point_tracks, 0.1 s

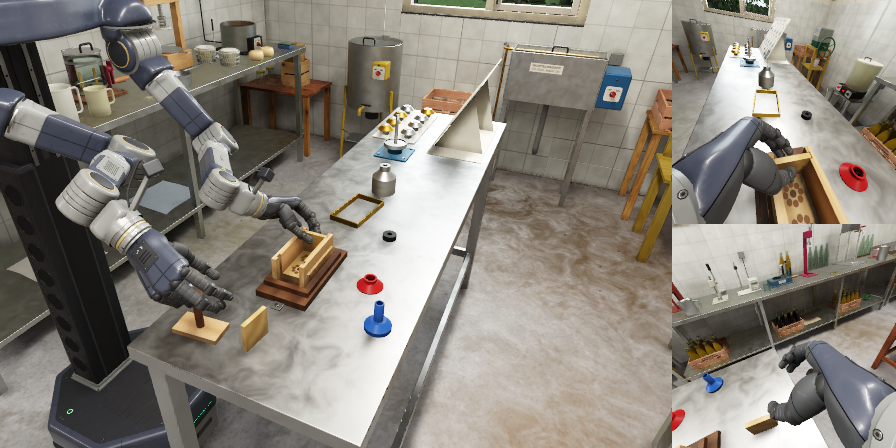R -193 100 758, 63 46 62, 41 49 -77, 53, tips 15 15 124, 24 81 126, 6 83 125, -10 40 66, -22 39 59. L -57 24 1090, 64 76 15, -39 48 -79, 15, tips 15 -29 124, 24 -60 125, 6 -60 125, -10 -43 56, -22 -42 51. Base. Camera 669, 1 -85 -53
0: (150.7, 253.3, 0.683)
1: (211.0, 272.1, 0.786)
2: (220.6, 298.5, 0.730)
3: (0.015, 0.015, 0.124)
4: (0.024, 0.081, 0.126)
5: (0.006, 0.083, 0.125)
6: (-0.010, 0.040, 0.066)
7: (-0.022, 0.039, 0.059)
10: (276.4, 193.6, 1.072)
11: (306.9, 237.1, 1.076)
12: (313.5, 229.5, 1.104)
13: (0.015, -0.029, 0.124)
14: (0.024, -0.060, 0.125)
15: (0.006, -0.060, 0.125)
16: (-0.010, -0.043, 0.056)
17: (-0.022, -0.042, 0.051)
base: (0.000, 0.000, 0.000)

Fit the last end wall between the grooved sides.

0: (163.7, 255.5, 0.689)
1: (217.9, 273.2, 0.793)
2: (230.8, 290.9, 0.755)
3: (0.015, 0.024, 0.124)
4: (0.024, 0.070, 0.126)
5: (0.006, 0.071, 0.125)
7: (-0.021, 0.038, 0.059)
10: (276.4, 184.8, 1.061)
11: (306.5, 229.7, 1.061)
12: (314.8, 220.3, 1.096)
13: (0.015, -0.026, 0.124)
14: (0.024, -0.066, 0.125)
15: (0.006, -0.065, 0.125)
16: (-0.010, -0.042, 0.060)
17: (-0.022, -0.041, 0.055)
